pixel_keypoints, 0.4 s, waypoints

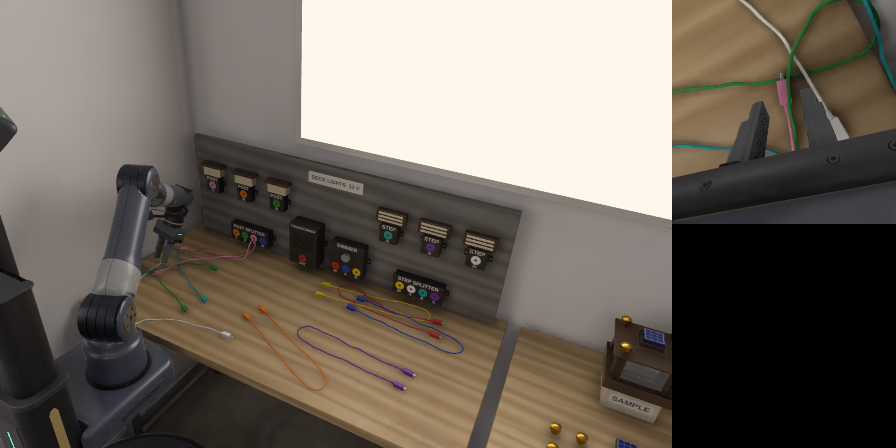R -604 115 1742, -34 93 12, -76 -35 54, 33. Base. Camera 1037, 4 -87 -49

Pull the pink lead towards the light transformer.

R346498506338549507331540510 B500500500
